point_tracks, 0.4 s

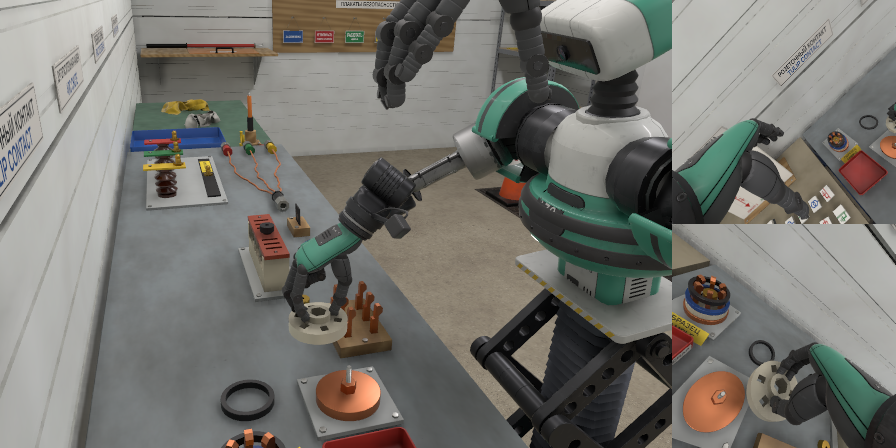R -26 132 869, -3 92 39, -97 6 -23, 30, tips 16 25 124, 24 71 125, 6 70 125, -10 43 56, -22 42 51. L 98 -104 423, -2 92 39, 99 -3 12, 96, tips 15 12 123, 21 -106 124, 4 -106 125, -13 -107 122, -28 -104 102. Base. Camera 591, 2 -92 -39
0: (320.0, 237.5, 0.823)
1: (334.3, 306.4, 0.875)
2: (302.6, 309.6, 0.863)
3: (0.016, 0.025, 0.124)
4: (0.024, 0.071, 0.125)
5: (0.006, 0.070, 0.125)
6: (-0.010, 0.043, 0.056)
7: (-0.022, 0.042, 0.051)
10: (484.4, -95.3, 0.376)
11: (537.4, 86.1, 0.430)
12: (389.2, 86.0, 0.416)
13: (0.015, 0.012, 0.123)
14: (0.021, -0.106, 0.124)
15: (0.004, -0.106, 0.125)
16: (-0.013, -0.107, 0.122)
17: (-0.028, -0.104, 0.102)
base: (0.000, 0.000, 0.000)

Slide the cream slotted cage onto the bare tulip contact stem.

0: (352.4, 263.5, 0.777)
1: (361.1, 335.3, 0.827)
2: (337.7, 337.9, 0.819)
3: (0.017, 0.044, 0.119)
4: (0.023, 0.060, 0.123)
5: (0.006, 0.060, 0.121)
10: (485.0, -96.0, 0.376)
11: (537.9, 85.6, 0.430)
12: (389.7, 85.4, 0.417)
